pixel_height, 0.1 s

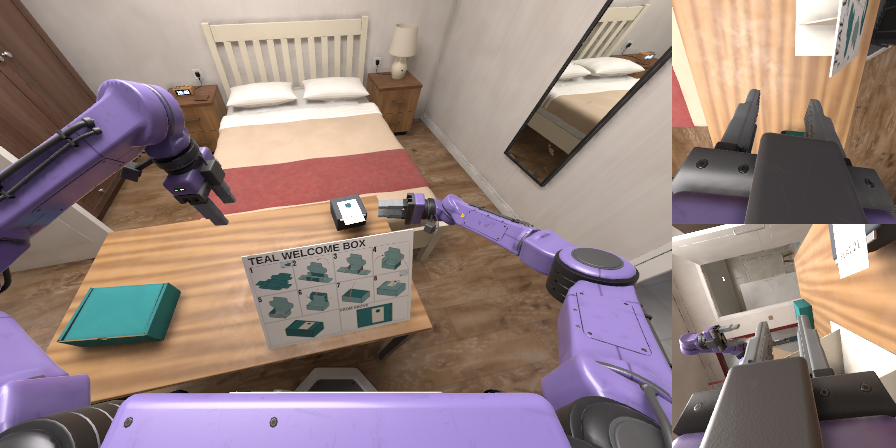R 146 533 478, -99 11 12, 11 99 -2, 30. L -242 360 323, 14 99 3, 0 3 -100, 51. Base. Head 0 52. Camera 717, 0 79 62, 100 0 0

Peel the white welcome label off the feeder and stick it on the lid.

R372222111500520500500 L223208356 B500500500 E500500
